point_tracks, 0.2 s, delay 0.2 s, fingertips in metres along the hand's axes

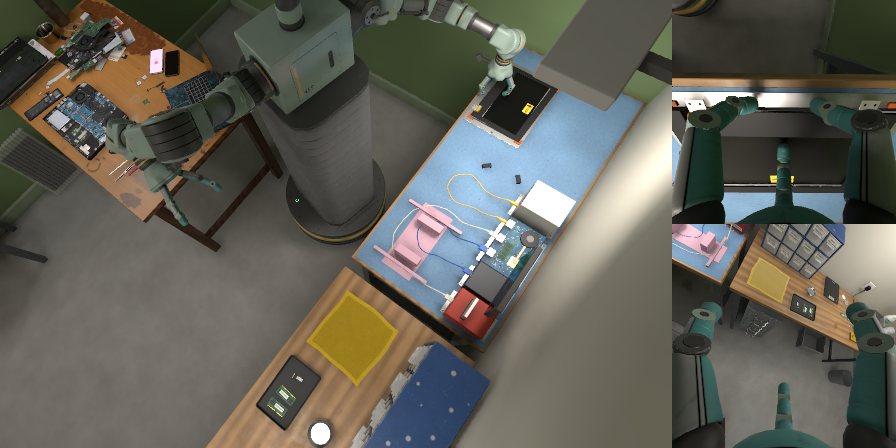R -382 -44 1042, 59 72 36, -70 68 -23, 142, tips 0 -82 147, 71 41 147, -71 41 147. L 626 -543 1544, 14 33 93, 13 -94 32, 71, tips 0 41 146, 36 -20 147, -42 -24 146. Base. Camera 1379, -11 -32 -94
0: (159.2, 172.1, 1.000)
1: (215.9, 186.7, 1.061)
2: (168.8, 227.2, 1.024)
3 thumb: (0.000, -0.082, 0.147)
4 index: (0.071, 0.041, 0.147)
5 middle: (-0.071, 0.041, 0.147)
10: (500.3, 65.0, 1.432)
11: (492.4, 77.0, 1.558)
12: (492.4, 96.1, 1.529)
13 thumb: (0.000, 0.041, 0.146)
14 index: (0.036, -0.020, 0.147)
15 middle: (-0.042, -0.024, 0.146)
base: (0.000, 0.000, 0.000)

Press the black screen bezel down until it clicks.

0: (159.1, 172.1, 1.000)
1: (215.9, 186.7, 1.061)
2: (168.8, 227.2, 1.024)
10: (513.8, 64.6, 1.380)
11: (504.2, 77.1, 1.506)
12: (504.1, 96.3, 1.479)
13 thumb: (0.000, 0.042, 0.146)
14 index: (0.036, -0.021, 0.147)
15 middle: (-0.037, -0.021, 0.147)
